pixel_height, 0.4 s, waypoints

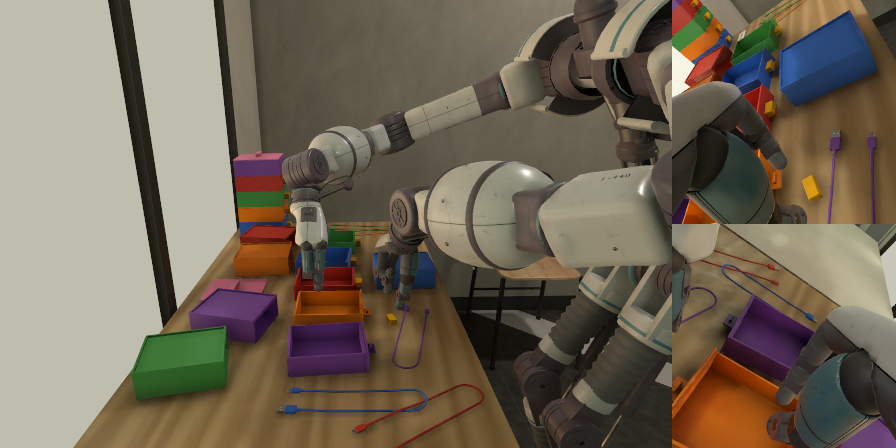R -52 411 889, 2 100 1, -2 1 -100, 2, tips 22 42 153, 24 75 155, 8 54 93. L 110 429 846, -7 100 2, 29 4 -96, 25, tips 22 -26 153, 22 -90 155, 8 -54 93. Base. Camera 509, -1 31 95, 100 3 0

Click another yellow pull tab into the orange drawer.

R317278098500500500501t500500500i500500500m500500500 L393291084498499506501t500500500i500500500m500500500 B500500500
